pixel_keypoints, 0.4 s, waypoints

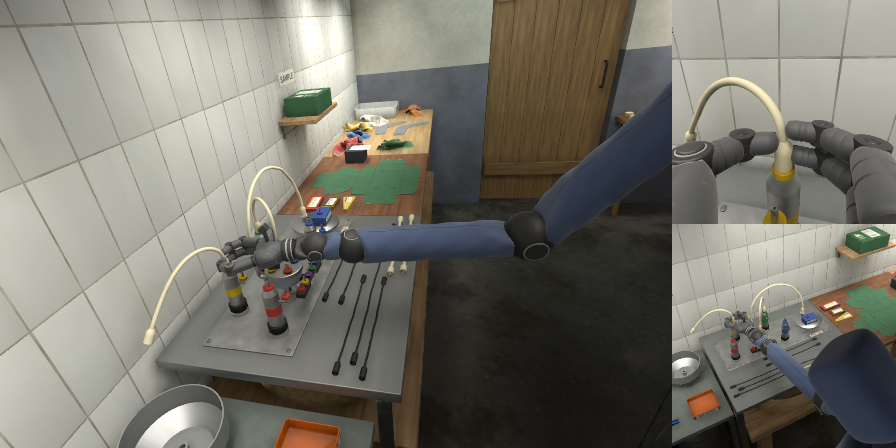R -309 94 997, -98 13 15, 8 -43 90, 8, tips 0 -17 157, 15 10 158, -15 17 161. Base. Camera 701, -12 -88 -47

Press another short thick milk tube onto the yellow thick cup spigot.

R427541499383552503386546496t500518489i500488493m500481490 B500500500
